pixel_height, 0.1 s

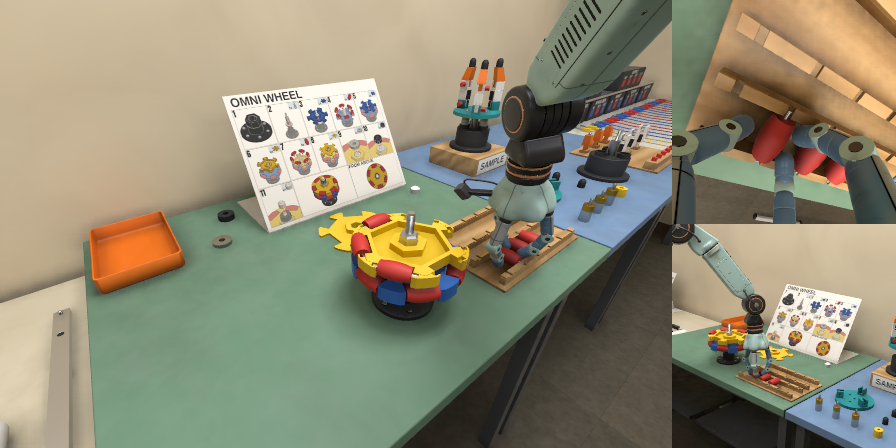R 309 344 475, 14 99 9, 80 -16 57, 32, tips 0 -38 146, 15 8 146, -15 9 146. Base. Camera 376, -1 51 86, 100 2 0

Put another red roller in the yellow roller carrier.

R510249031500500500500i500500500m500500500 B500500500
